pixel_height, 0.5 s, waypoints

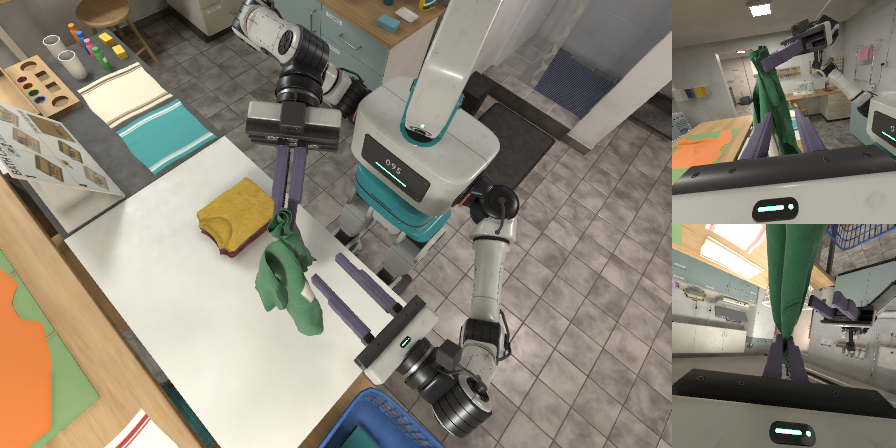R -45 416 201, -7 31 -95, 100 0 -8, 6. L 25 510 164, -69 3 72, 72 0 69, 41. Base. Camera 980, 6 90 44, 100 -7 0

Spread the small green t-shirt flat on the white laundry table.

R283223564500500500499 L313267467500500500492
